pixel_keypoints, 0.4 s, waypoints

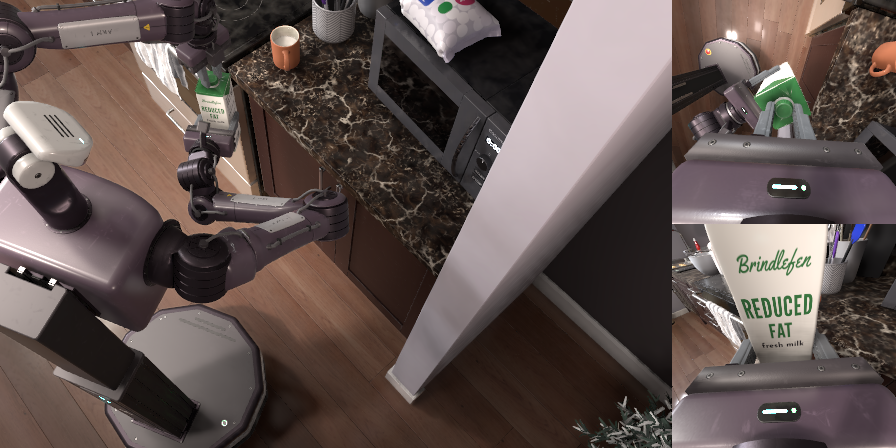R -283 -265 1454, 13 -75 65, 99 13 -4, 67. L -279 -329 1332, -2 44 90, 65 -68 35, 26. Camera 2241, 3 -44 -90

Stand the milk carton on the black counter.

R371387499368335499400340499 L366222500386268502364293497
